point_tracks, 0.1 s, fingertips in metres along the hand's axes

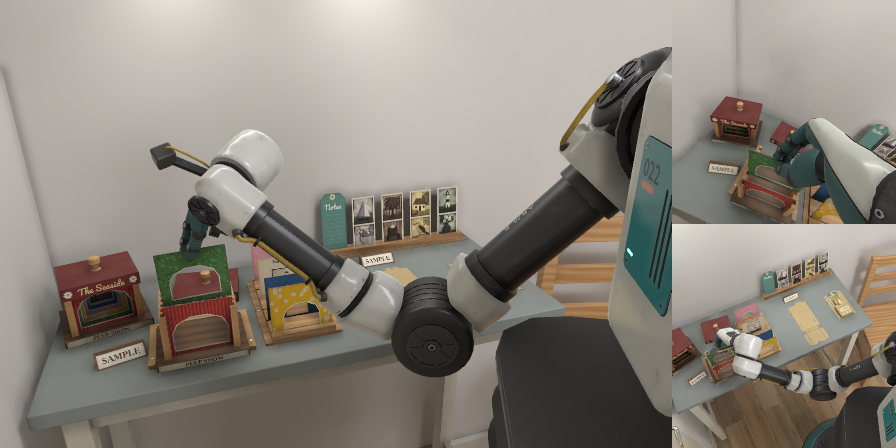R -229 43 797, -38 87 32, -28 -44 85, 0, tips 15 41 124, 24 53 126, 7 53 125, -10 43 56, -22 42 50. Base. Camera 526, -2 -93 -38
0: (212.7, 182.2, 0.758)
1: (190.1, 253.3, 0.788)
2: (189.7, 247.2, 0.806)
3 thumb: (0.015, 0.041, 0.124)
4 index: (0.024, 0.053, 0.126)
5 middle: (0.007, 0.053, 0.125)
6 ring: (-0.010, 0.043, 0.056)
7 little: (-0.022, 0.042, 0.050)
base: (0.000, 0.000, 0.000)

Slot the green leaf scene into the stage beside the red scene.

0: (214.3, 196.1, 0.766)
1: (191.7, 265.9, 0.797)
2: (191.3, 259.5, 0.814)
3 thumb: (0.017, 0.055, 0.119)
4 index: (0.022, 0.046, 0.123)
5 middle: (0.006, 0.047, 0.122)
6 ring: (-0.010, 0.042, 0.056)
7 little: (-0.021, 0.042, 0.051)
